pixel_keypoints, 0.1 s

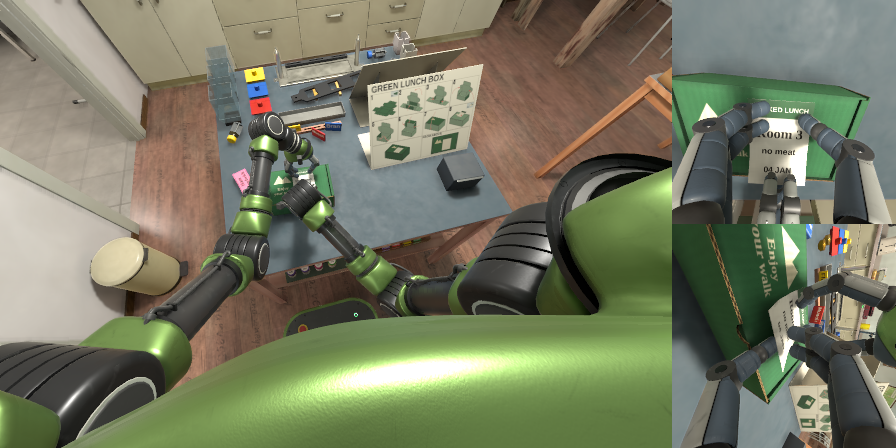R -101 -114 834, -10 -50 86, -6 -86 -51, 8, tips 0 -13 145, 12 12 146, -12 13 146. L -117 -187 876, -1 35 94, 98 -16 7, 31, tips 0 25 146, 12 -23 146, -12 -24 146. Base. Camera 821, 0 -41 -91

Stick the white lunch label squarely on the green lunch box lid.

R469472500470456503469441497t500494500i500502500m500502500 L462389505474419505458423504t500501500i500500500m500499501 B500500500
